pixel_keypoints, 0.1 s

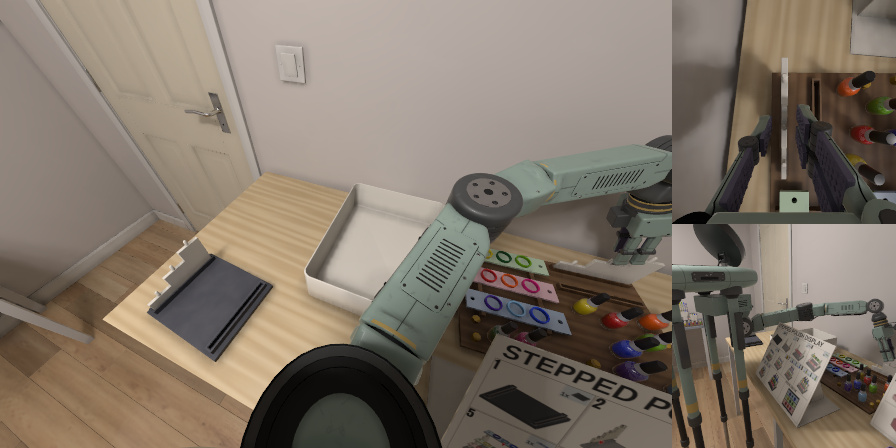R 679 65 525, 40 71 57, -30 70 -65, 27. Base. Camera 1348, 0 -69 -73

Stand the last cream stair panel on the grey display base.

R804486506779529505790553505 B500500500
